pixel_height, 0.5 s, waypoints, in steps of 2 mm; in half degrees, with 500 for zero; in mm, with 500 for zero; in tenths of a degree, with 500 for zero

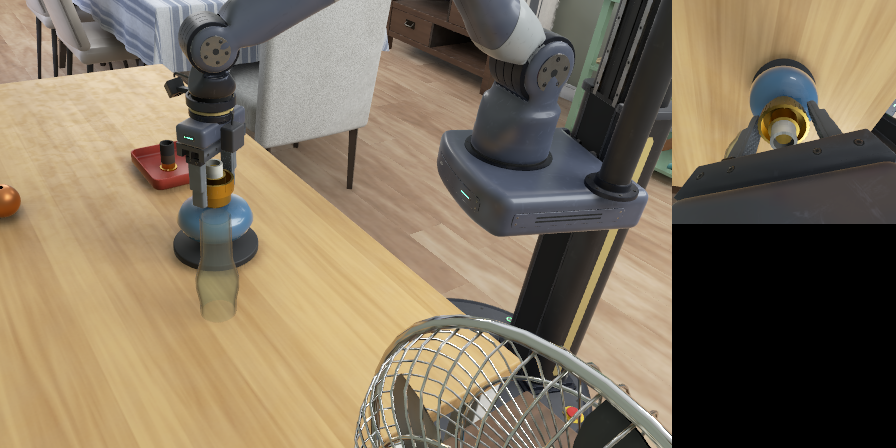R -149 476 806, 1 100 0, 41 0 91, 66. Base. Camera 1346, 4 55 84, 100 -8 0

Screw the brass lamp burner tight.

R213187435500523500486 B501500500
